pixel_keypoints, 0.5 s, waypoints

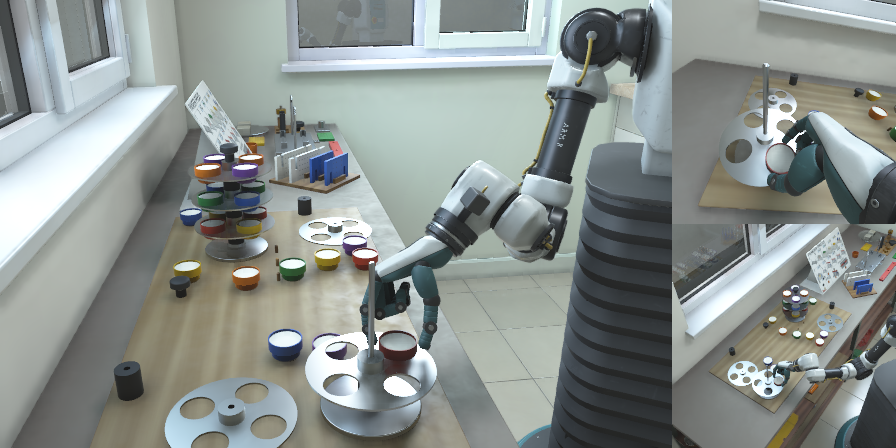R 79 147 762, -6 99 -11, -99 -4 14, 35, tips 15 12 125, 15 79 125, 7 44 63, -10 42 56, -22 41 52. Base. Camera 504, -1 -93 -36

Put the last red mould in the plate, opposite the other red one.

R541491521563625541514621541t500492500i500510500m499499510r500499509l502497506 B500500501
